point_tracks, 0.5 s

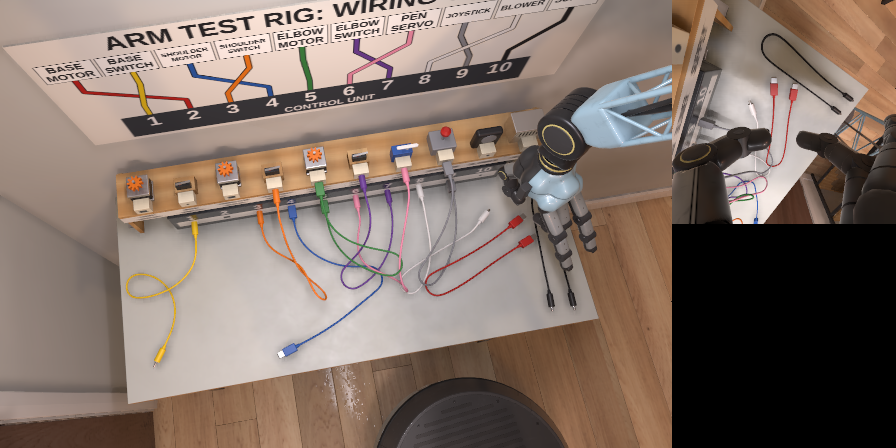R 371 -27 1067, 6 44 90, 58 71 -39, 29, tips 0 -27 158, 30 125 156, 0 25 160, -30 124 157. Base. Camera 1157, 0 -30 -96
0: (544.5, 177.3, 0.960)
1: (517.8, 200.3, 1.077)
2: (536.1, 218.3, 1.058)
3: (0.000, -0.027, 0.158)
4: (0.030, 0.125, 0.156)
5: (0.000, 0.025, 0.160)
6: (-0.030, 0.124, 0.157)
base: (0.000, 0.000, 0.000)

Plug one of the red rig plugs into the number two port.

0: (544.3, 177.7, 1.044)
1: (519.4, 198.7, 1.161)
2: (537.7, 214.5, 1.143)
3: (0.000, -0.028, 0.158)
base: (0.000, 0.000, -0.001)
